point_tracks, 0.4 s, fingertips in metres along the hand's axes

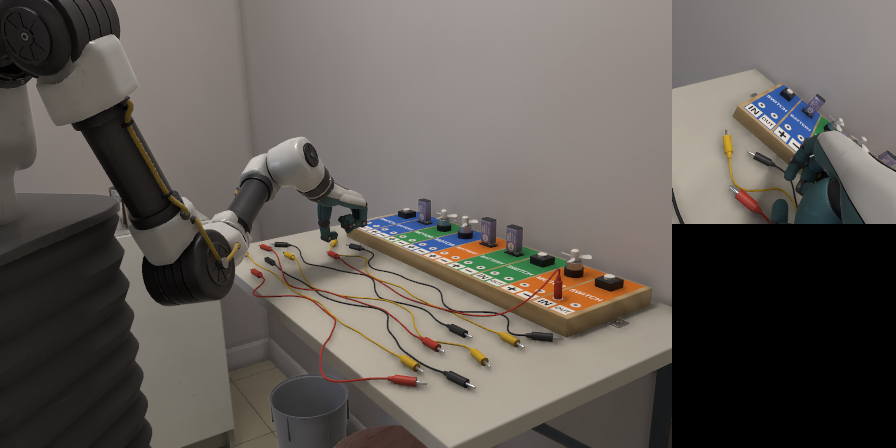R 13 28 1188, 9 90 42, 74 -34 57, 11, tips 18 28 106, 18 66 108, 7 44 74, -10 40 66, -22 39 60. Base. Camera 1261, -5 -96 -28
0: (336.4, 180.6, 1.137)
1: (335.8, 239.7, 1.179)
2: (347.3, 234.1, 1.197)
3 thumb: (0.018, 0.028, 0.106)
4 index: (0.018, 0.066, 0.108)
5 middle: (0.007, 0.044, 0.074)
6 ring: (-0.010, 0.040, 0.066)
7 little: (-0.022, 0.039, 0.060)
base: (0.000, 0.000, 0.000)

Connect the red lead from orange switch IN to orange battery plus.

0: (351.6, 200.7, 1.112)
1: (332.1, 248.7, 1.181)
2: (345.5, 245.5, 1.196)
3 thumb: (0.018, 0.029, 0.106)
5 middle: (0.007, 0.043, 0.074)
7 little: (-0.021, 0.039, 0.059)
